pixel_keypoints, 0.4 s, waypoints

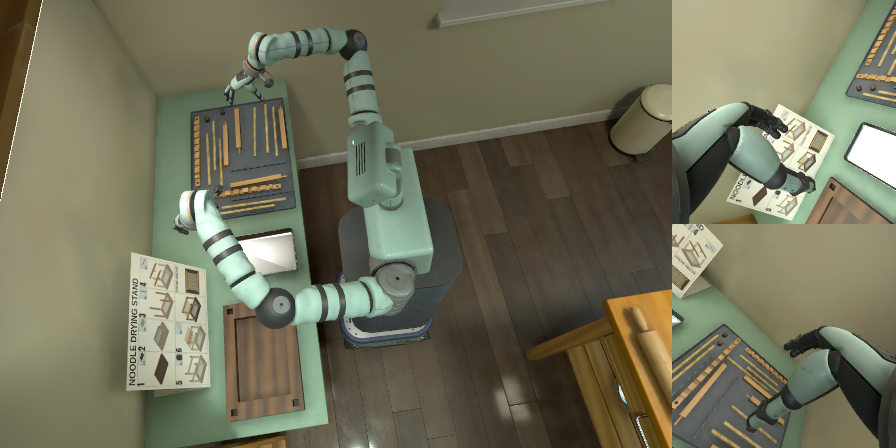R -281 -387 1331, 6 42 91, -99 12 1, 81, tips 13 -10 103, 18 89 104, 3 90 105. L -369 17 1147, 19 43 88, 96 10 -25, 63, tips 13 -1 105, 18 -76 106, 3 -78 105. Base. Camera 2300, -6 -41 -91

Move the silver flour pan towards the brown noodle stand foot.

R399272500426311500394317500 L358502589387533579377522579t500481500i500518500m500519500
